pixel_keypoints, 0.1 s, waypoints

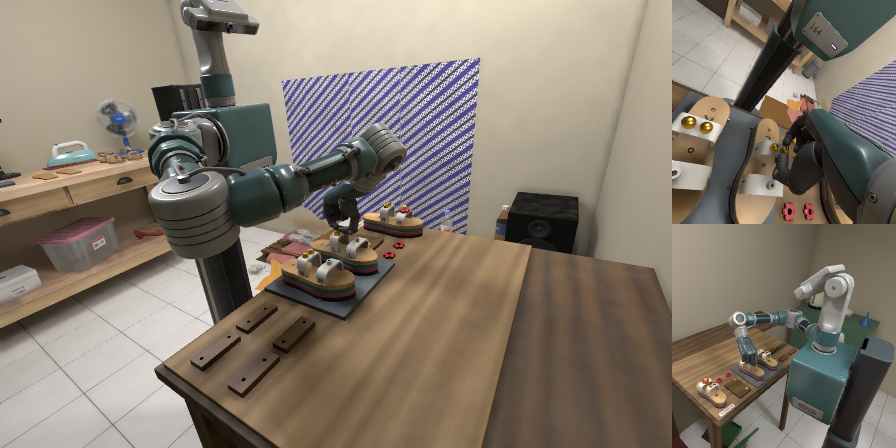R 13 19 720, 7 90 43, -65 -29 70, 4, tips 18 32 106, 18 59 108, 7 43 67, -10 41 60, -21 40 55. Base. Camera 390, -9 -92 -39

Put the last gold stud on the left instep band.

R500430497508511494499505500t500497501i500501499m500500501r500499501l500500500 B500500500
